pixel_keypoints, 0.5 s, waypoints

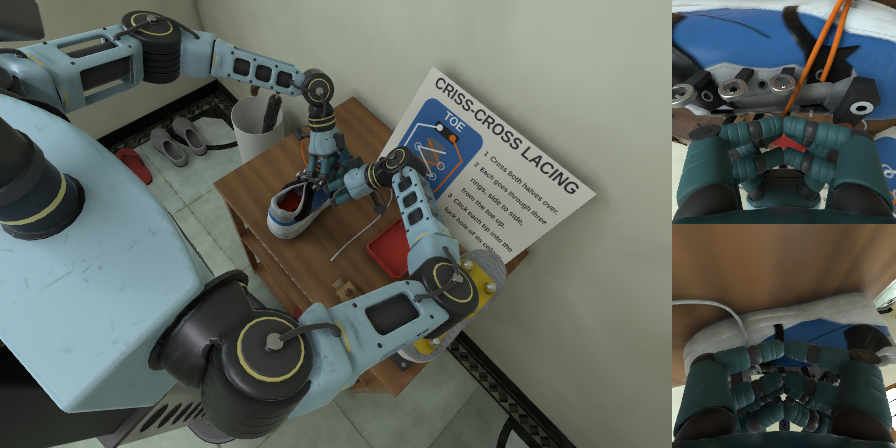R -10 -86 878, -68 13 72, -57 52 -63, 0, tips 19 -6 108, 19 7 108, -19 8 109, -19 -9 109. L -7 -105 862, 16 82 55, 58 -53 62, 0, tips 19 5 109, 19 -6 109, -19 -5 109, -19 5 109. Base. Camera 820, 9 -43 -90

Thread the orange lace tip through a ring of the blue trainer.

R531431500498443503492451497t500501499i500499499m500497498r500503498 L488364500501430505492439495t500510501i500492500m500491500r500509500 B500500500
